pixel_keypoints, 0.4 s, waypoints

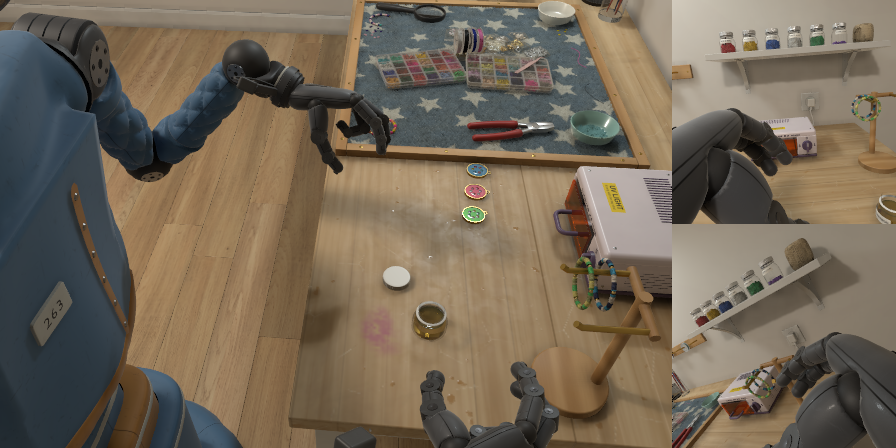R 132 150 553, 10 -41 91, 99 -4 -12, 60, tips 17 10 124, 27 86 125, 6 87 124, -13 40 65. L 33 -106 900, 39 91 14, -92 37 14, 55, tips 17 -12 124, 27 -83 125, 6 -83 125, -13 -40 66. Camera 742, -1 -70 -71

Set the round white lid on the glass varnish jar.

R686847532609730534704734541t500493500i500504500m500505500r500500502 L522373447518483506568469494t500504500i500498500m500499500r500500501
